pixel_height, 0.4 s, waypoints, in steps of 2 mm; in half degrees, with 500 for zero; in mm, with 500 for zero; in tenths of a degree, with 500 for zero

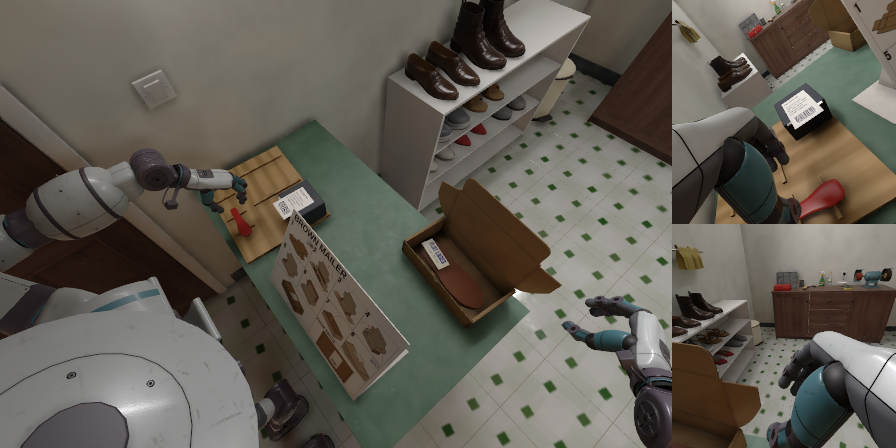R 468 707 167, -25 82 52, 84 -8 53, 50, tips 21 23 153, 30 93 154, 6 93 154. L -392 797 558, 0 100 0, -85 0 -53, 49, tips 21 -23 153, 30 -93 154, 6 -93 154. Base. Camera 1735, -6 86 51, 100 7 0

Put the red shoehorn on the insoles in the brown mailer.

R584316514500500500499t500500500i500499500m500500499 L239219418500500500501t500500500i500500500 B500500500
